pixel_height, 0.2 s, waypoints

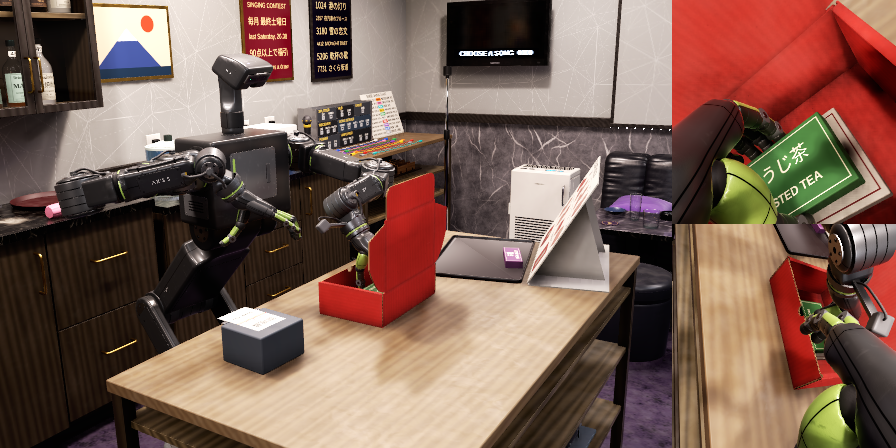R -187 438 1543, -1 100 0, 94 1 35, 96, tips 15 -36 106, 21 129 107, 4 130 108, -12 131 104, -31 125 83. L 80 560 1548, 1 100 1, -83 0 56, 64, tips 15 -10 124, 21 -89 126, 4 -88 125, -12 -88 121, -27 -87 109. Base. Camera 592, -1 25 97, 100 3 0

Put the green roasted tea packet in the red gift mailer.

R259244154t499500499i500500500m500500500r500500500l500500500 L376290032500500500487t501500500i500501500m500501500r500501500l500500500 B500500500
